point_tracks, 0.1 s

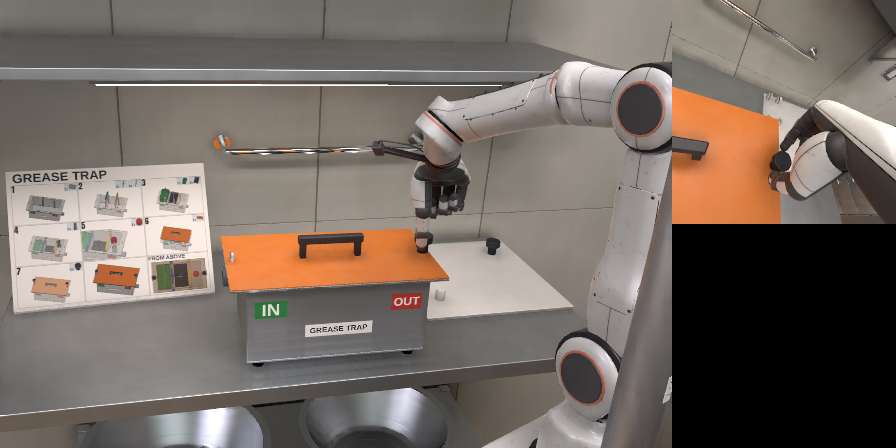R 174 19 1389, -5 92 39, 17 -37 91, 25, tips 20 34 177, 22 98 178, 9 61 100, -13 58 87, -32 57 81. Base. Camera 761, 5 -92 -38
0: (427.6, 176.0, 1.343)
1: (420.6, 236.8, 1.369)
2: (421.9, 228.2, 1.410)
3: (0.020, 0.034, 0.177)
4: (0.022, 0.098, 0.178)
5: (0.009, 0.061, 0.100)
6: (-0.013, 0.058, 0.087)
7: (-0.032, 0.057, 0.081)
base: (0.000, 0.000, 0.000)

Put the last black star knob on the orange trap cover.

0: (427.6, 176.0, 1.343)
1: (420.6, 236.7, 1.369)
2: (421.9, 228.2, 1.410)
4: (0.022, 0.099, 0.178)
5: (0.008, 0.061, 0.103)
6: (-0.014, 0.056, 0.092)
7: (-0.031, 0.056, 0.082)
